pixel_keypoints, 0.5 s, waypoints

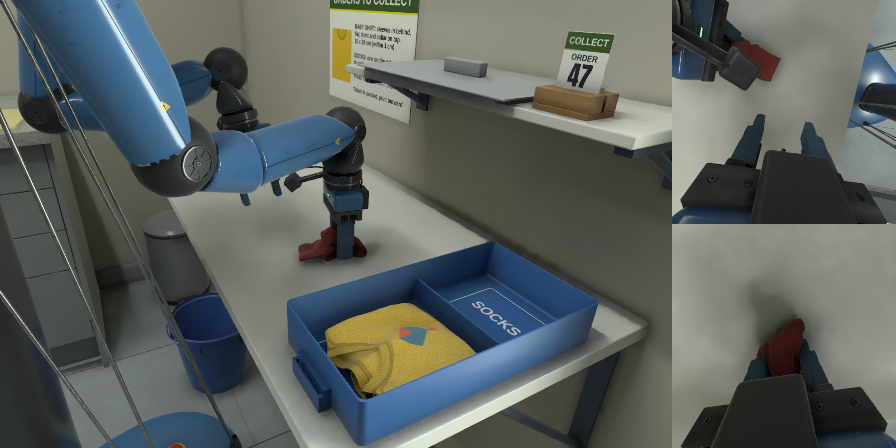R 10 42 877, -1 90 44, 25 43 -87, 39. L -140 -57 868, 22 92 32, -91 31 -29, 50. Base. Camera 1257, 1 -90 -44

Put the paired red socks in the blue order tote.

R503437493501517492508537498 L406359500 B500500500
